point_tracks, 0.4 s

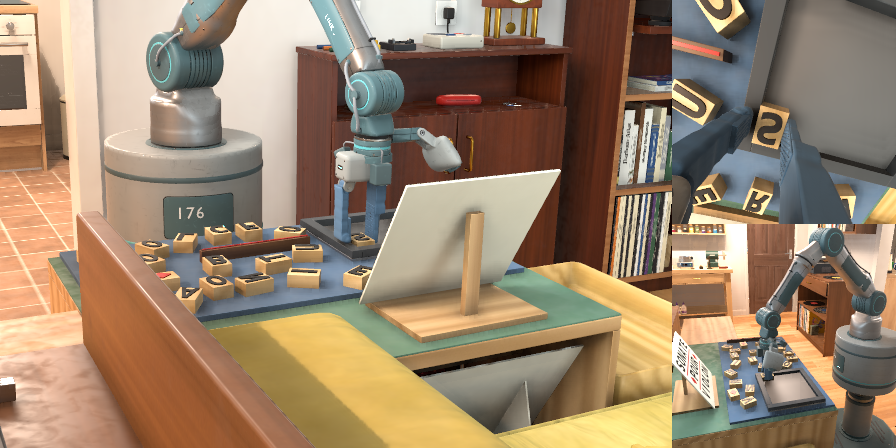R 57 19 1656, -3 96 27, 90 -9 43, 40. Base. Camera 515, 2 -96 -28
0: (370.4, 166.7, 1.623)
1: (352.2, 235.4, 1.643)
2: (382.5, 232.1, 1.668)
base: (0.000, 0.000, 0.000)

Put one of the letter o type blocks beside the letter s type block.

0: (354.8, 146.2, 1.590)
1: (338.7, 217.5, 1.605)
2: (366.3, 212.7, 1.640)
